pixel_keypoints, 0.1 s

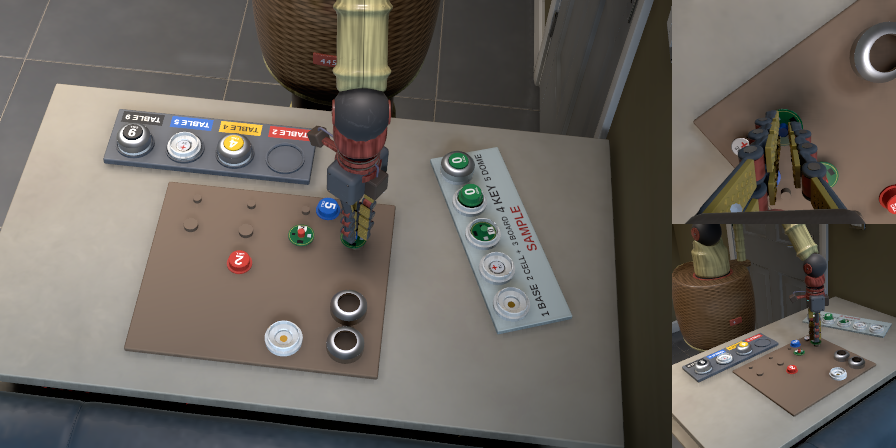R 29 8 1701, -2 59 80, -63 62 -47, 9. Base. Camera 1426, 2 -59 -80

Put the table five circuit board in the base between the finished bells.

R513411487514476486506488488 B500500500
